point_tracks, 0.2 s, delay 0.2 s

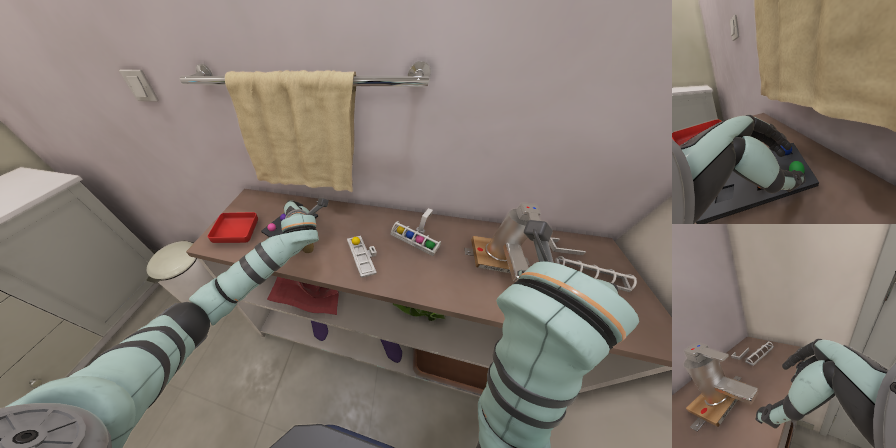R 342 88 358, 23 1 97, 96 17 -23, 40, tips 12 3 105, 13 75 105, 5 36 62. L -95 -43 698, 35 -2 94, 83 46 -30, 31, tips 12 -17 105, 18 -61 105, 4 -61 105. Base. Camera 520, -6 -71 -71
0: (628.3, 303.4, 0.241)
1: (528.5, 274.1, 0.365)
2: (572.9, 282.6, 0.351)
3: (0.012, 0.003, 0.105)
4: (0.013, 0.075, 0.105)
5: (0.005, 0.036, 0.062)
10: (282.4, 207.5, 0.586)
11: (311.1, 213.0, 0.690)
12: (297.9, 205.6, 0.706)
13: (0.012, -0.017, 0.105)
14: (0.018, -0.061, 0.105)
15: (0.004, -0.061, 0.105)
base: (0.000, 0.000, 0.000)

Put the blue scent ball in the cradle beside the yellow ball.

0: (628.0, 303.3, 0.241)
1: (528.4, 274.1, 0.365)
2: (572.9, 282.6, 0.351)
3: (0.012, 0.003, 0.104)
10: (271.7, 206.0, 0.610)
11: (299.8, 210.4, 0.718)
12: (286.8, 203.8, 0.731)
13: (0.013, -0.017, 0.105)
14: (0.018, -0.060, 0.105)
